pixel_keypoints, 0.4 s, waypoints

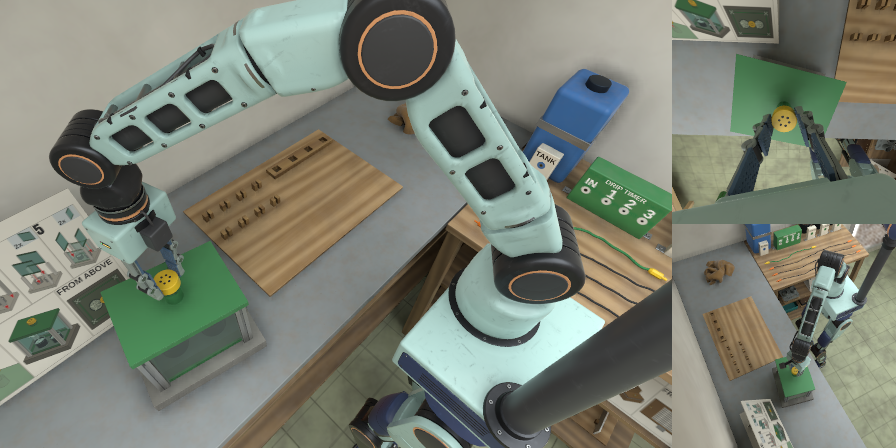R -289 89 673, -5 62 78, 44 -69 57, 40. Base. Camera 869, 6 -62 -78

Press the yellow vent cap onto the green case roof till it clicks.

R309523522322600526340570513 B500500500
